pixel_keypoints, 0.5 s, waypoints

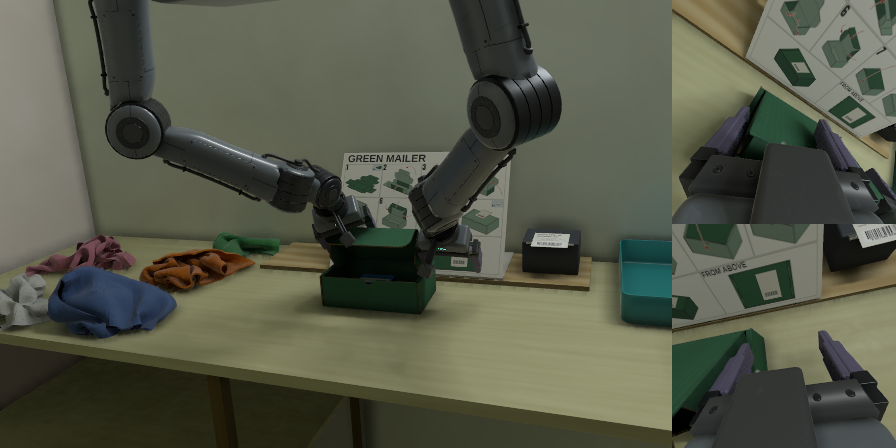R 245 80 1313, 31 50 81, 92 6 -39, 94. L 35 34 1373, 32 51 80, 93 -33 -17, 94. Base. Camera 525, -8 -96 -26

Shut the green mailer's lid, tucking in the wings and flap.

R602536487587556496643562493 L494518491536528496492553502 B500500500
